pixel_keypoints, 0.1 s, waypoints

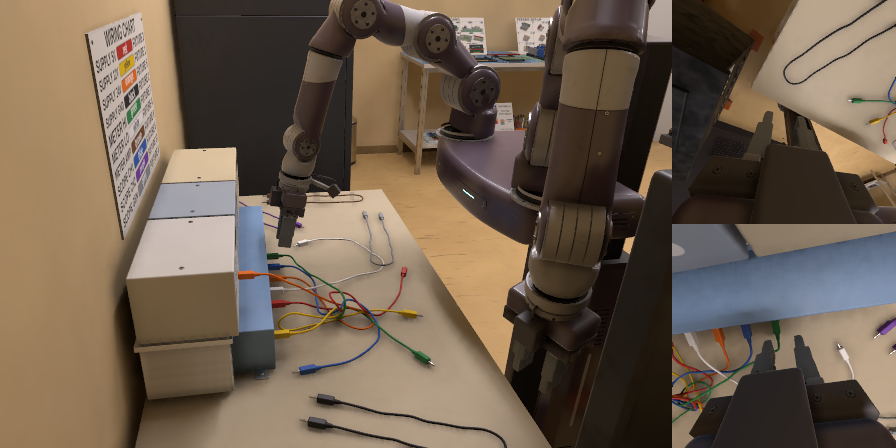R -116 31 1186, -20 90 38, -20 -42 89, 30. L 259 188 684, 6 80 59, -55 -47 69, 32. Base. Camera 1415, 1 -90 -43

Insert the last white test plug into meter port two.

R459432523460514520453499524 L716615500683695500716735500 B500500500
